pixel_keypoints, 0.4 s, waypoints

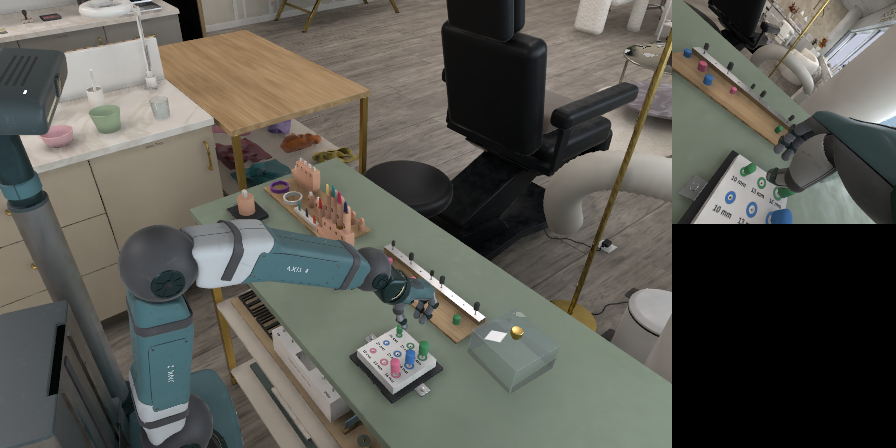R 157 197 1044, 5 80 60, 87 -33 37, 22, tips 15 28 125, 24 65 125, 6 66 126. Camera 870, -1 -81 -59

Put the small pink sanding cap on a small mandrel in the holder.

R577507636569572628580561628t500501500i500500500m500500500
